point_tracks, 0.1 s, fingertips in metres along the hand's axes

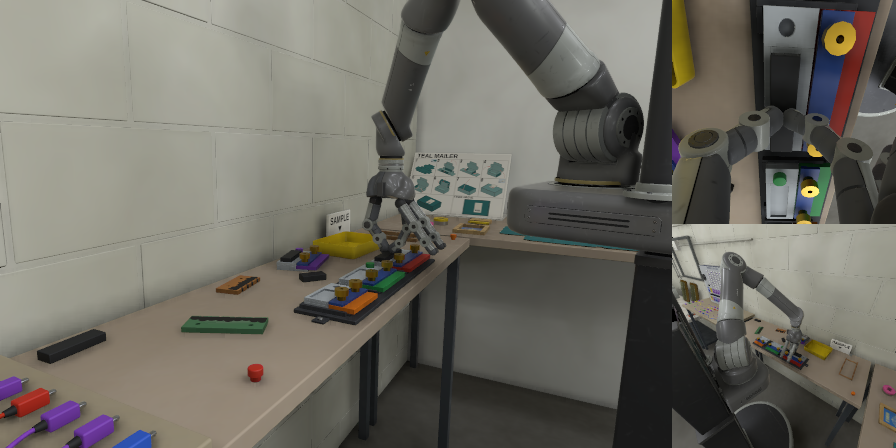R 127 48 1085, 0 99 16, 88 8 -46, 0, tips 0 -12 175, 30 117 164, 0 8 177, -30 116 165. Base. Camera 1085, 1 -99 -17
0: (389.3, 193.2, 1.065)
1: (384.2, 242.6, 1.090)
2: (392.0, 243.5, 1.080)
3 thumb: (0.000, -0.012, 0.175)
4 index: (0.030, 0.117, 0.164)
5 middle: (0.000, 0.008, 0.177)
6 ring: (-0.030, 0.116, 0.165)
base: (0.000, 0.000, 0.000)

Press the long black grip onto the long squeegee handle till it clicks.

0: (388.5, 201.8, 1.070)
1: (384.1, 250.9, 1.094)
2: (392.1, 251.7, 1.084)
3 thumb: (0.000, -0.008, 0.174)
4 index: (0.030, 0.120, 0.161)
5 middle: (0.000, -0.003, 0.175)
6 ring: (-0.030, 0.120, 0.161)
base: (0.000, 0.000, -0.001)
